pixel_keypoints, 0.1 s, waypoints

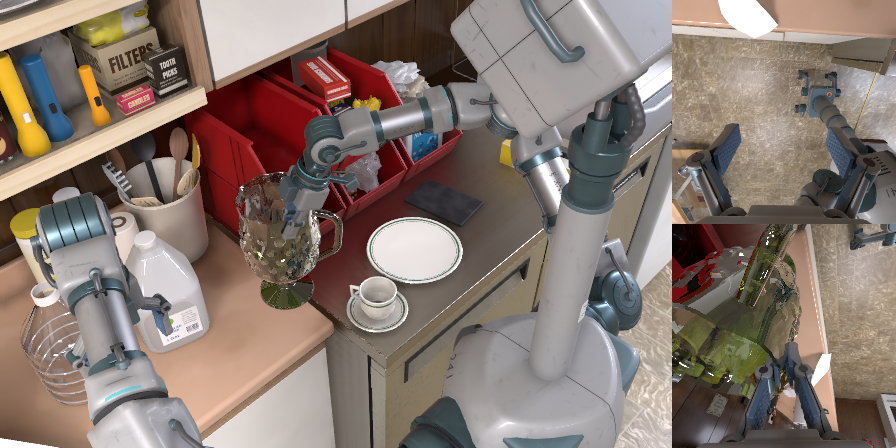R -91 10 1252, -34 69 64, 43 72 -54, 6. L -267 168 854, 5 74 67, 72 -49 49, 96. Base. Camera 1158, -5 -75 -66

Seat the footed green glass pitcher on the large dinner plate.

R510416488486480487490492490 L268598500332655500254732499 B500501500
